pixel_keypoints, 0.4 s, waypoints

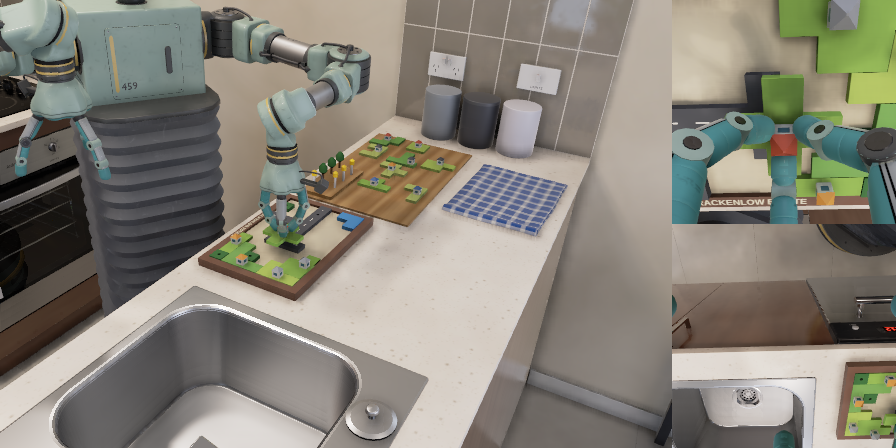R -468 -112 1084, -5 87 50, 87 -21 45, 142, tips 0 -82 147, 71 41 147, -71 41 147. L -107 6 1248, -2 87 49, 0 49 -87, 16, tips 0 15 146, 14 -8 146, -14 -8 146. Base. Camera 694, 5 -87 -49

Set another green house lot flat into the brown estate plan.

R225307500187416500284394500 L431445483432529489434521479t500496498i494506496m505503498 B500500500
